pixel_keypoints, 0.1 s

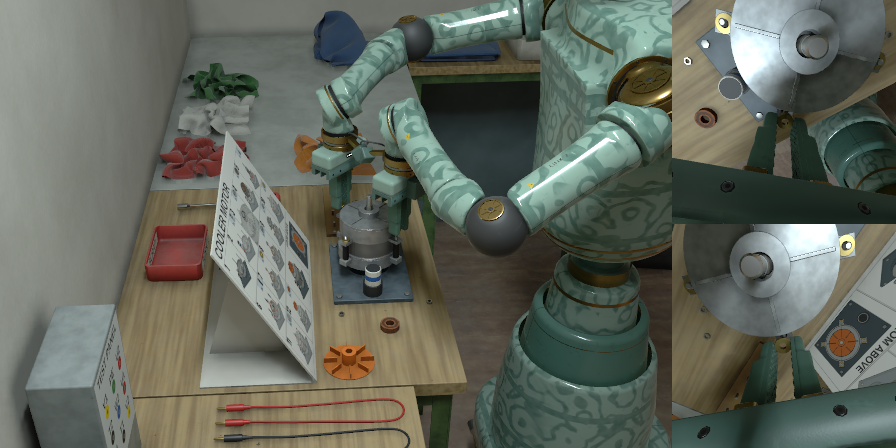R 9 -48 1612, 1 85 53, -66 40 -63, 15. L 117 3 1528, 0 85 53, 67 -40 63, 15. Base. Camera 946, -1 -85 -53

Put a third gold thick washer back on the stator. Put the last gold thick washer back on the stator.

R503383501508460500499468502 L564418501566497500556506502 B500500500
